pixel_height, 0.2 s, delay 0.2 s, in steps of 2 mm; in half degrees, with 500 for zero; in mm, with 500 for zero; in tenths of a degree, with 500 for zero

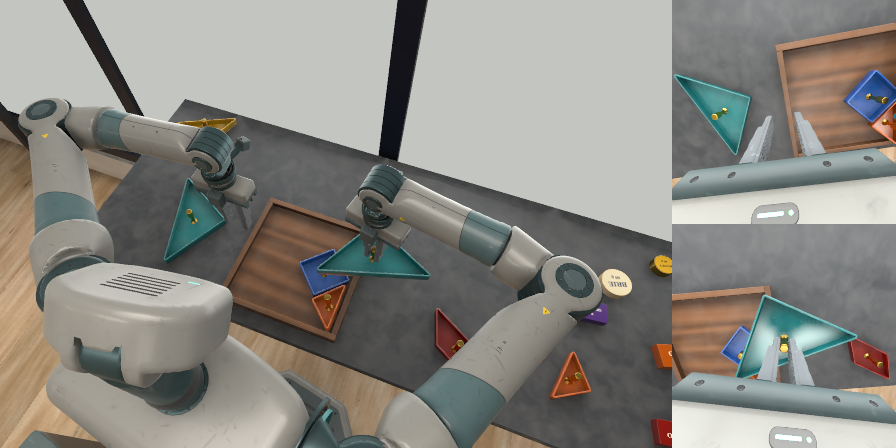R 84 916 460, 1 100 0, 83 -1 -56, 15. L -242 919 553, 1 100 -1, 93 -1 -38, 40. Base. Camera 1846, 0 86 51, 100 0 0

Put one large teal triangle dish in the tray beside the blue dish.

R325263466500517501485 L197204458500500501500 B500500500
